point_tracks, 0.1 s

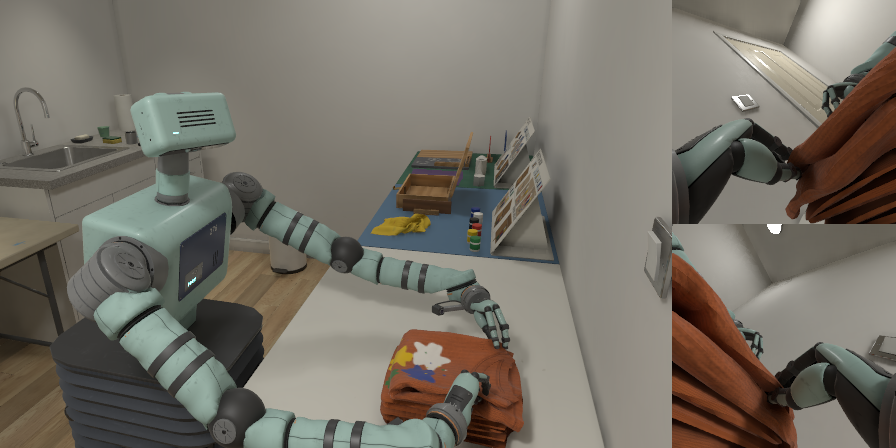R 249 294 885, 58 31 75, 37 -92 10, 0, tips 13 31 106, 20 42 106, 4 44 106. L 325 239 1013, 19 83 -52, -11 54 83, 0, tips 14 -30 106, 20 -43 106, 3 -42 107. Base. Camera 690, -3 -94 -35
0: (449.8, 386.6, 0.795)
1: (475.8, 397.0, 0.884)
2: (479.8, 386.0, 0.886)
3: (0.013, 0.031, 0.106)
4: (0.020, 0.042, 0.106)
5: (0.004, 0.044, 0.106)
10: (477.5, 288.4, 1.075)
11: (495.9, 344.2, 1.022)
12: (499.6, 340.7, 1.005)
13: (0.014, -0.030, 0.106)
14: (0.020, -0.043, 0.106)
15: (0.003, -0.042, 0.107)
base: (0.000, 0.000, 0.000)

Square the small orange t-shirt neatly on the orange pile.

0: (449.2, 386.6, 0.795)
1: (475.2, 396.9, 0.885)
2: (479.2, 386.0, 0.886)
3: (0.014, 0.050, 0.099)
4: (0.017, 0.032, 0.101)
5: (0.004, 0.037, 0.103)
10: (477.2, 288.1, 1.076)
11: (495.6, 343.8, 1.022)
12: (499.3, 340.4, 1.006)
13: (0.014, -0.052, 0.098)
14: (0.017, -0.033, 0.102)
15: (0.004, -0.034, 0.103)
